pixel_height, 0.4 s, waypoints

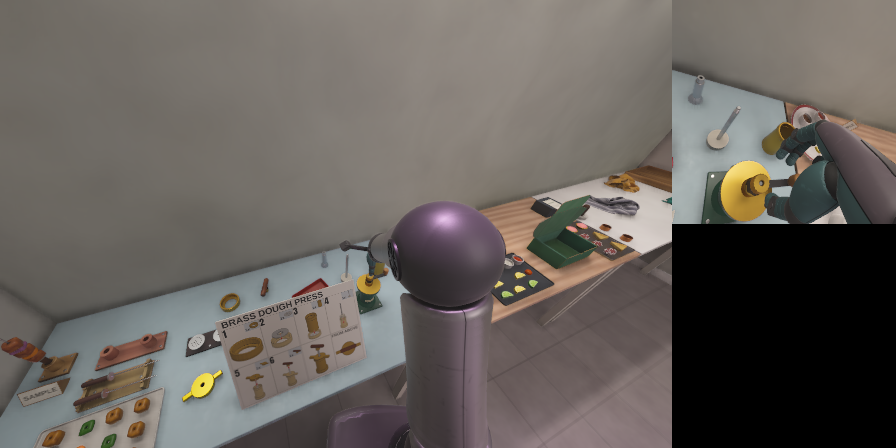R 126 613 514, 0 100 0, 18 0 98, 42, tips 15 19 124, 24 75 126, 6 75 125, -10 40 66, -21 39 59. Base. Camera 825, 0 63 77, 100 0 0

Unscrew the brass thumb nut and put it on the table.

R369272178501558499501t500500500i500499500m500500500r500500500l500500499
